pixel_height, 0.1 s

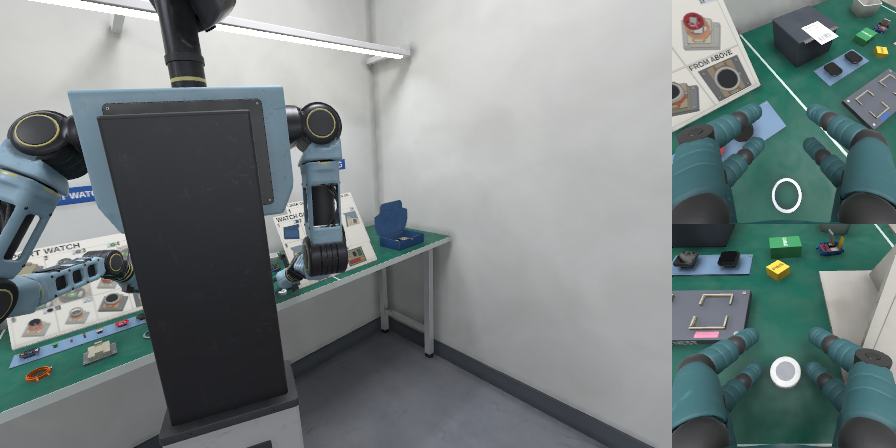R -245 476 1080, -50 57 65, 79 0 61, 43, tips 19 -30 131, 19 29 131, -19 29 131, -19 -29 131. L -613 365 914, -3 61 79, 100 0 4, 39, tips 19 28 131, 19 -28 131, -19 -27 131, -19 27 131. Base. Camera 506, -2 23 97, 100 8 0

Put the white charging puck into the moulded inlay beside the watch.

R280285030500500500494t500505500i500495500m500496500r500505500 L151283141500500500501t500499500i500500500m500500500r500500501 B500500500
